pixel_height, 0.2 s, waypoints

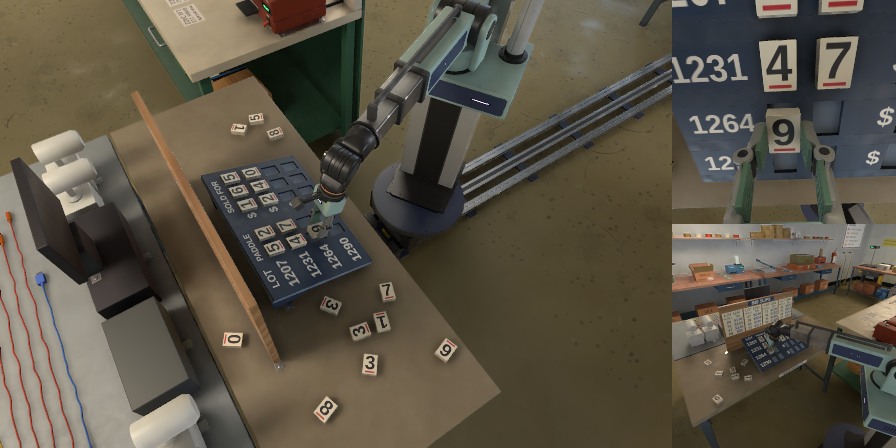R -51 1004 616, -26 95 -16, -53 0 85, 33. Base. Camera 1100, 0 85 53, 100 0 0

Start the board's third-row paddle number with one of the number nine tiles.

R318226094500500500490 B500500500
